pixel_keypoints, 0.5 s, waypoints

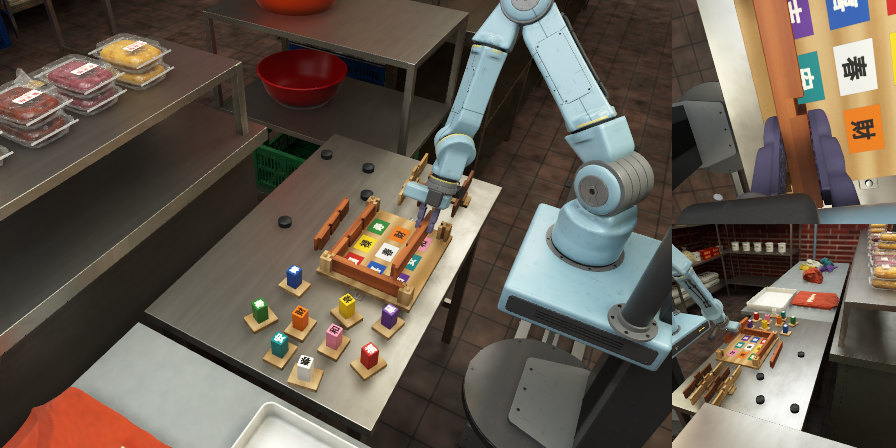R 215 7 1257, -26 92 29, -86 -35 36, 17. Camera 938, 3 -75 -66

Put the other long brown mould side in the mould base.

R620431508609506509598501506
